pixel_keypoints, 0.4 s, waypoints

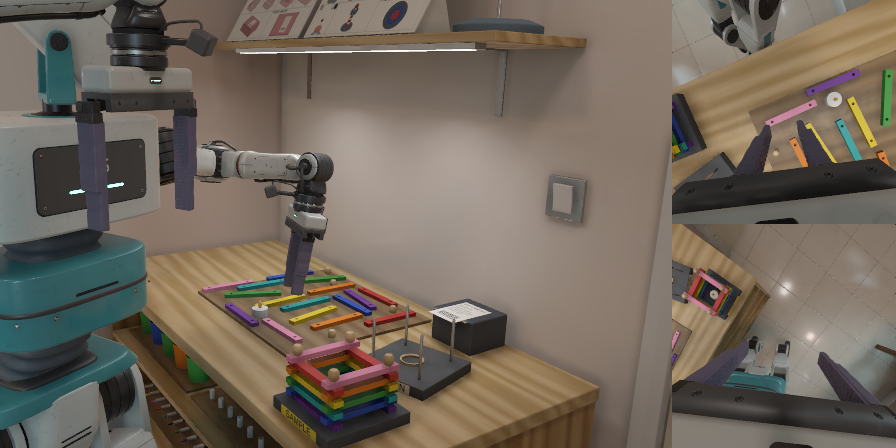R -229 -18 781, -3 97 23, -49 18 -85, 128. L -92 132 1406, -19 97 16, -35 -22 91, 48. Base. Camera 572, 3 -97 -23

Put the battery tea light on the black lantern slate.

R306326500351462500260493500 L436520590417590575434600588
